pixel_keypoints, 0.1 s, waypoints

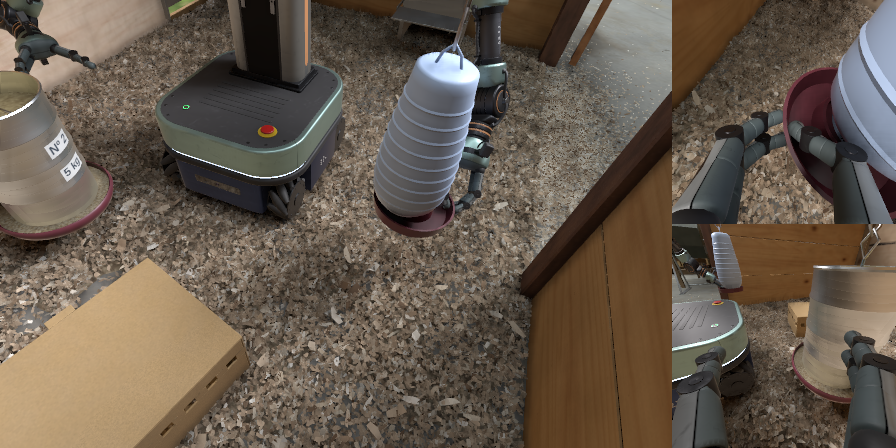R -674 -368 916, 67 69 -28, -71 47 -52, 126, tips 0 -75 146, 12 74 147, -12 74 147. L 251 -40 817, -31 95 2, -95 -31 -9, 0, tips 0 13 143, 12 -7 147, -12 -1 139. Camera 825, 6 -65 -76

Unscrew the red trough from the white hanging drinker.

R201231500254261500189286501 L629400515609477515615479514t500485492i500506498m500513493
